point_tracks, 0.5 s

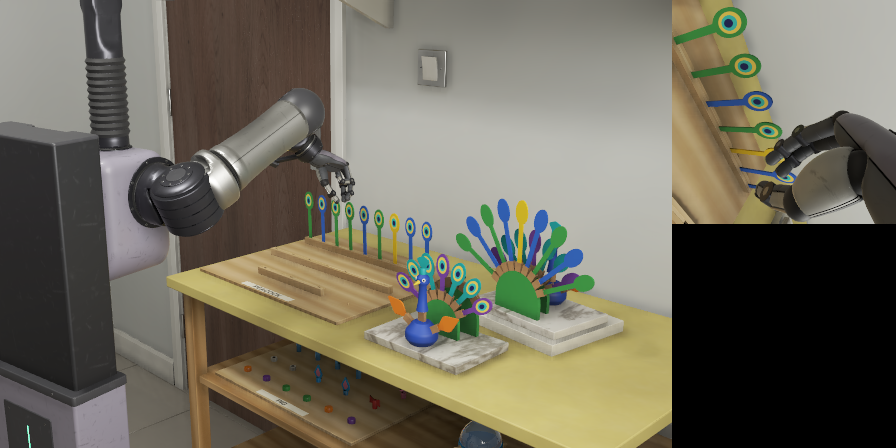R 10 -58 1963, 32 95 -6, 73 -20 65, 14, tips 13 26 104, 20 53 105, 5 52 105, -9 34 56. Base. Camera 660, -1 -96 -27
0: (322.6, 145.5, 1.969)
1: (334.2, 198.0, 1.951)
2: (345.2, 195.2, 1.974)
3: (0.013, 0.026, 0.104)
4: (0.020, 0.053, 0.105)
5: (0.005, 0.052, 0.105)
6: (-0.009, 0.034, 0.056)
base: (0.000, 0.000, 0.000)

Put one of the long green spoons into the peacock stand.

0: (317.4, 137.5, 2.013)
1: (327.3, 189.4, 1.998)
2: (338.4, 186.6, 2.021)
5: (0.006, 0.052, 0.105)
6: (-0.009, 0.034, 0.055)
